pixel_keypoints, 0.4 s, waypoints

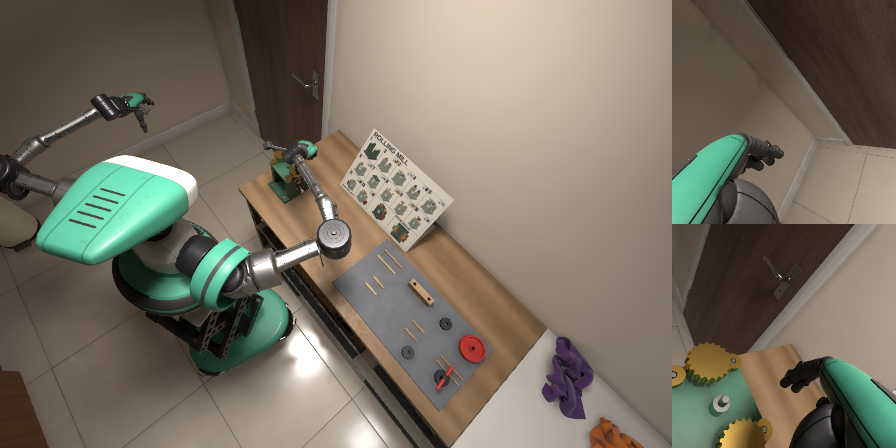R -132 -244 1237, -6 41 91, 27 -87 40, 86, tips 15 -3 125, 24 96 125, 6 99 125, -10 40 66, -22 39 60. L -717 -412 1205, -8 26 96, -2 96 -27, 96, tips 15 12 123, 21 -106 124, 4 -106 125, -13 -107 122, -28 -104 102. Base. Camera 1187, 7 -46 -88

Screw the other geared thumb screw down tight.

R464377497466420501463395492t500513500i500488500m500487500r500500500l500500500 L295307500 B500500500
